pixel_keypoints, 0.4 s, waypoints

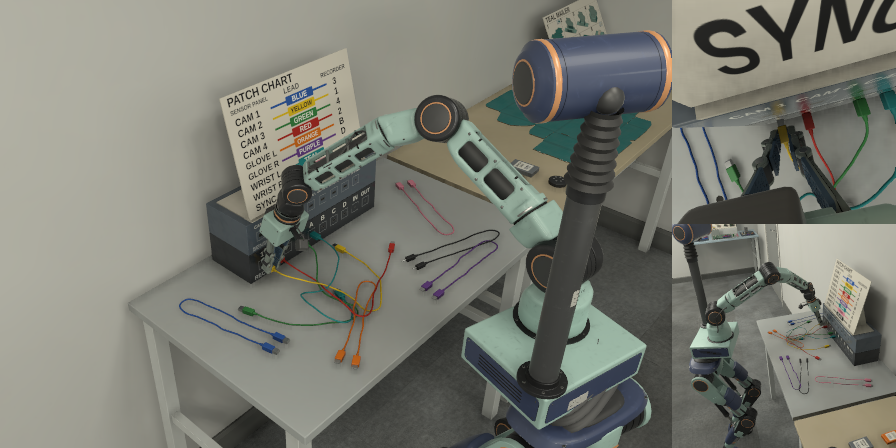R -159 96 1783, -26 65 72, 67 -41 62, 14. Base. Camera 1149, 0 -82 -57

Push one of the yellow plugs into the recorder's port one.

R442509503430557506435552501 B500500500
